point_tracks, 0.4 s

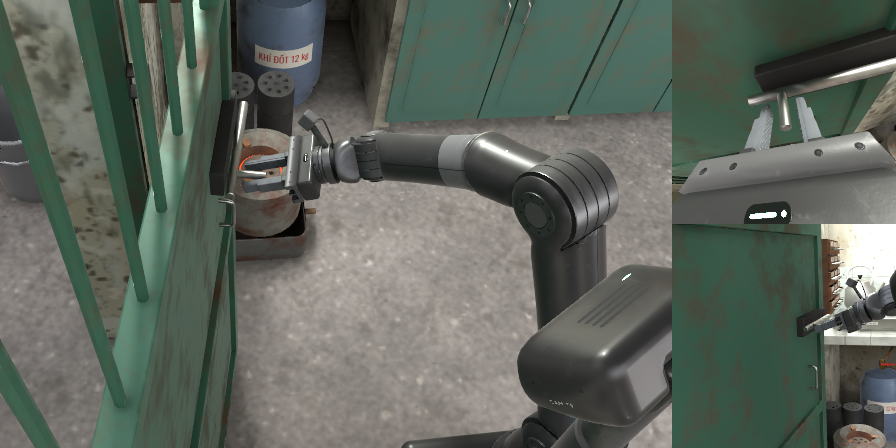R -145 -82 1372, -96 13 26, 5 -81 58, 35. Camera 2128, 9 -58 -81
0: (316.8, 164.5, 1.341)
1: (248.9, 187.7, 1.356)
2: (252.3, 163.0, 1.388)

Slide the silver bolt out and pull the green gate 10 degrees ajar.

0: (319.9, 164.4, 1.339)
1: (251.8, 188.8, 1.353)
2: (255.5, 161.9, 1.388)
